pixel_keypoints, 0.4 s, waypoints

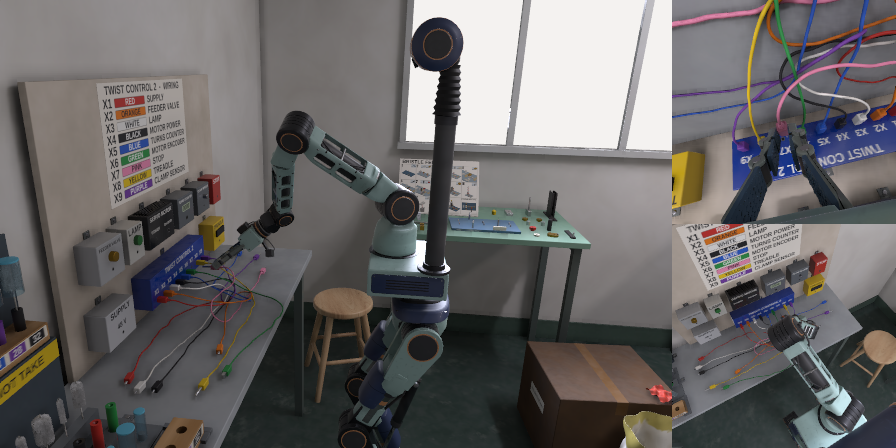R -395 129 1689, -78 58 22, -5 30 -95, 15. Base. Camera 744, 2 -95 -30

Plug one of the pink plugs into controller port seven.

R402533499379560500376564509 B500500500
